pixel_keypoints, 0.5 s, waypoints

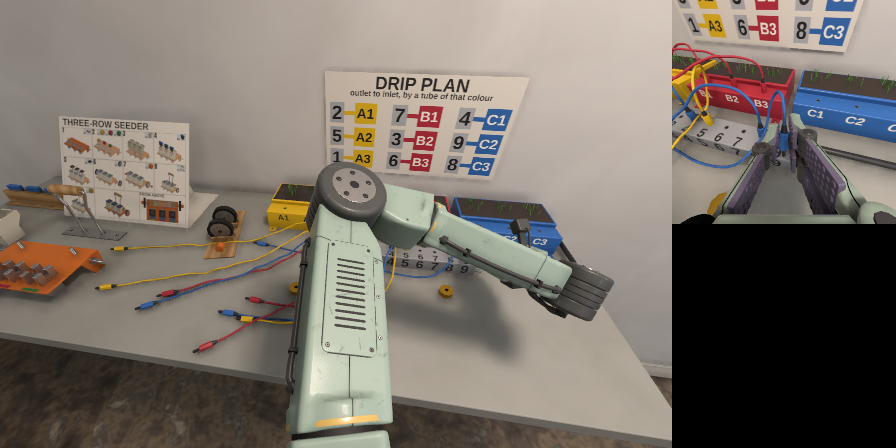R 329 50 670, -9 -19 98, 99 -7 8, 11. Base. Head 9 38. Camera 550, 0 -79 -62

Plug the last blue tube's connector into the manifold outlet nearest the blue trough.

R657581574630528538638527535 B500500500
